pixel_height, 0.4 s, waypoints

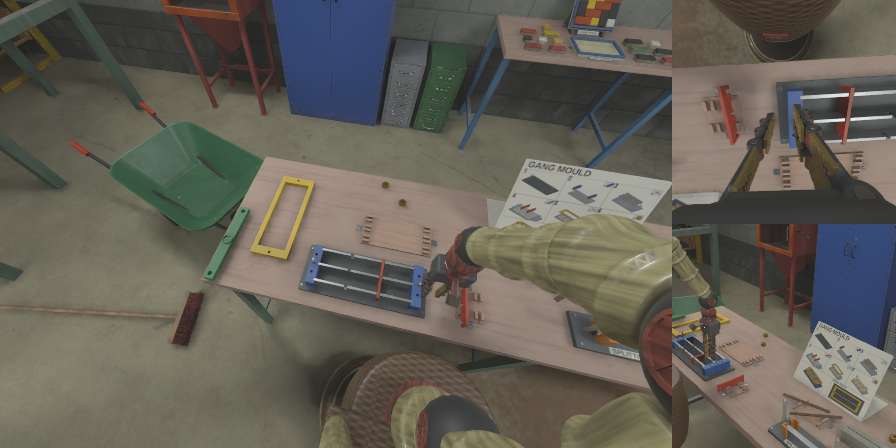R 278 745 243, -2 100 0, -97 -2 24, 28. Base. Camera 872, 0 85 53, 100 0 0

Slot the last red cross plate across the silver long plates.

R473303115500500498500 B500500500
